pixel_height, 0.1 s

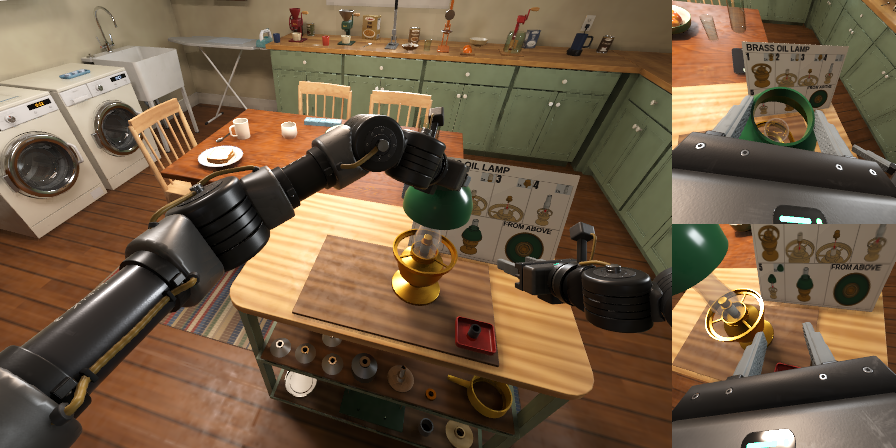R 373 477 427, -8 57 82, 100 0 10, 50. L 227 341 555, 52 53 67, 79 0 -62, 79. Camera 725, 0 65 76, 100 0 0

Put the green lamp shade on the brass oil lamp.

R516262249 L441185356500500500490
